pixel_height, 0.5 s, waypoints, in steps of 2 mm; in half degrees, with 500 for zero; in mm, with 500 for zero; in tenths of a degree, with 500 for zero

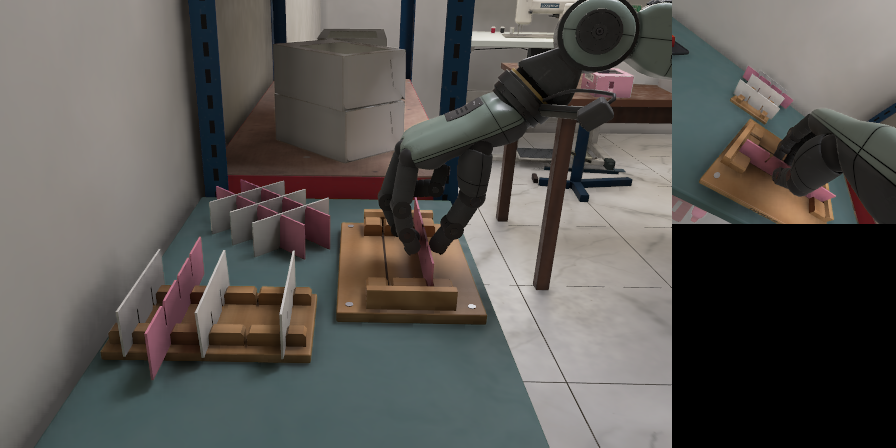R 100 273 601, -12 99 2, -99 -12 8, 9, tips 19 42 148, 31 71 150, 8 71 150, -13 50 75. Base. Camera 1147, 0 39 92, 100 0 0

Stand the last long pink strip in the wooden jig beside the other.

R425230441500500500495t501505499i500497500m500497499r500499504 B500500500
